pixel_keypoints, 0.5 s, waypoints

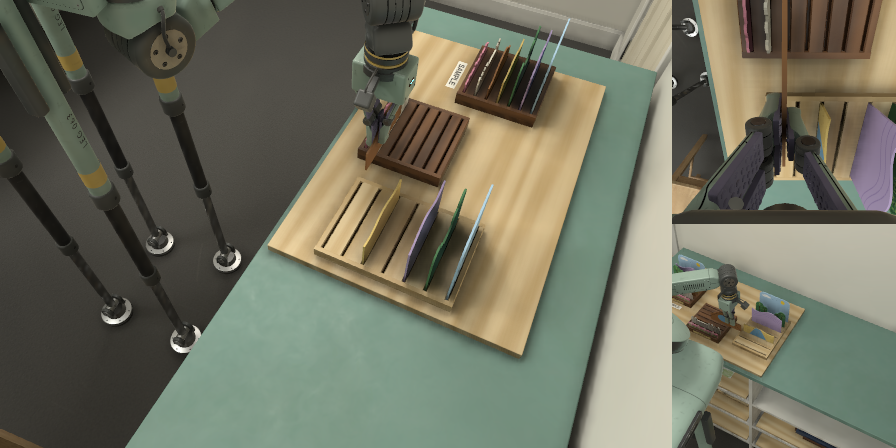R 71 -151 895, 0 57 82, 90 36 -25, 2. Base. Camera 794, 0 -57 -82

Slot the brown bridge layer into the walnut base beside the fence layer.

R570249583559330574568334576 B500500500
